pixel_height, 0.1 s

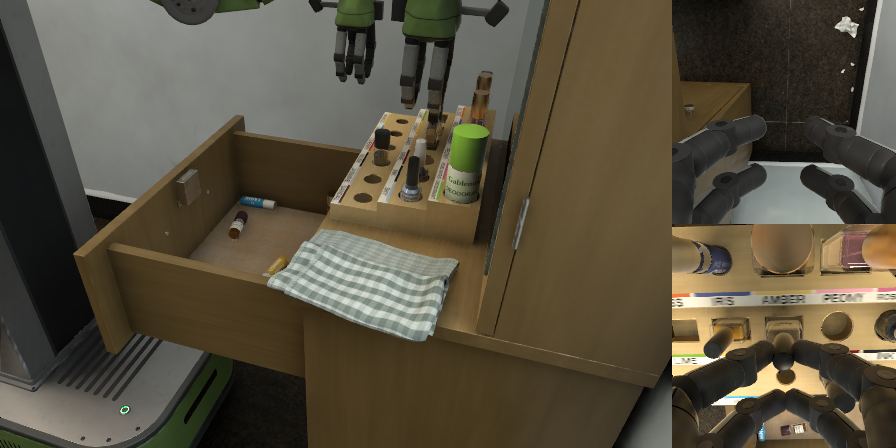R 125 282 704, 0 100 0, -30 0 -95, 8, tips 18 -12 147, 18 12 147, -18 6 146, -18 -5 146. L 41 353 1020, 0 100 0, 30 0 95, 23, tips 19 20 146, 18 -19 146, -18 -19 147, -18 20 147. Base. Camera 564, 1 57 82, 100 -1 0

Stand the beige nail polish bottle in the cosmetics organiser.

R422103277500500500492t500510496i500487495m500489495r500511496 L354071211t500499500m500500500r500500500 B500500500
